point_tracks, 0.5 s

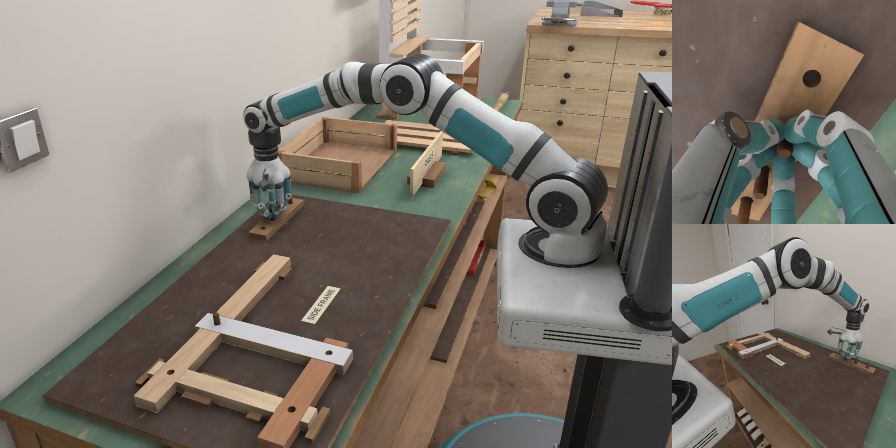R -163 -32 1525, 4 88 47, -60 -36 72, 8, tips 0 -12 146, 12 -4 146, 7 10 147, -7 10 146, -11 -3 146. Base. Camera 743, -3 -88 -47
0: (266.7, 167.0, 1.468)
1: (273.9, 212.5, 1.515)
2: (268.1, 208.7, 1.535)
3: (0.000, -0.012, 0.146)
4: (0.012, -0.004, 0.146)
5: (0.007, 0.010, 0.147)
6: (-0.007, 0.010, 0.146)
7: (-0.011, -0.003, 0.146)
base: (0.000, 0.000, 0.000)

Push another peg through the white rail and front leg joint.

0: (265.6, 149.7, 1.444)
1: (271.6, 196.0, 1.495)
2: (267.4, 193.3, 1.509)
3: (0.000, -0.001, 0.140)
4: (-0.002, 0.000, 0.138)
5: (-0.002, -0.003, 0.137)
6: (0.002, -0.001, 0.137)
7: (0.004, 0.002, 0.136)
